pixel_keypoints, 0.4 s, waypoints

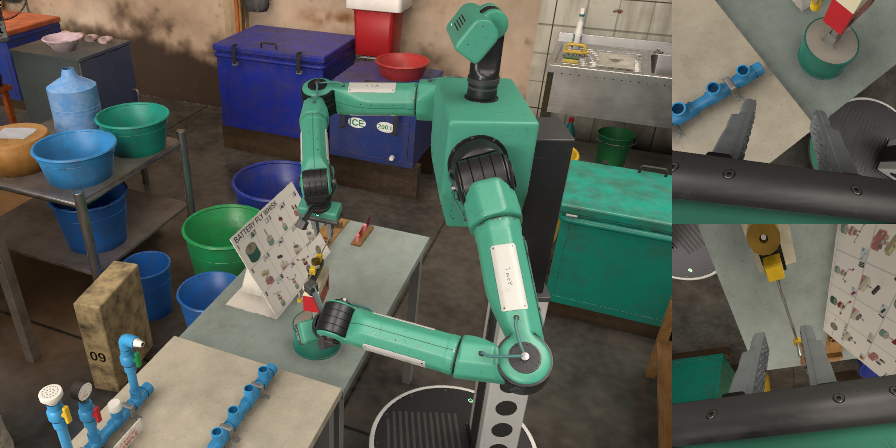R -35 22 1766, 8 61 79, -95 -19 24, 30. L -55 256 1477, -28 27 92, 93 -18 33, 50. Base. Camera 1277, 0 -86 -51

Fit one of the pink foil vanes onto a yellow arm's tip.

R496449576506491572493479576 L489651499 B500500500
